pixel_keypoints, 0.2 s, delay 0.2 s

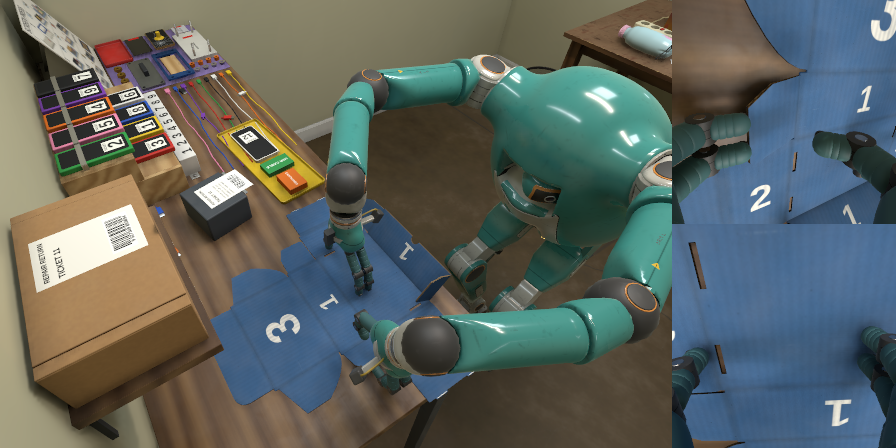R 21 88 887, 2 67 74, 53 62 -57, 119, tips 0 -69 145, 12 67 147, -12 67 147. L 62 223 735, -24 30 92, -49 -86 16, 42, tips 0 29 129, 12 -31 131, -12 -31 131. Base. Camera 739, -2 -66 -75

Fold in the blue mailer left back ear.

R509510511494536505525595516t500510503i500497501m500498501 L540631513513631511528671506t500500501i500508499m500508499 B500500500
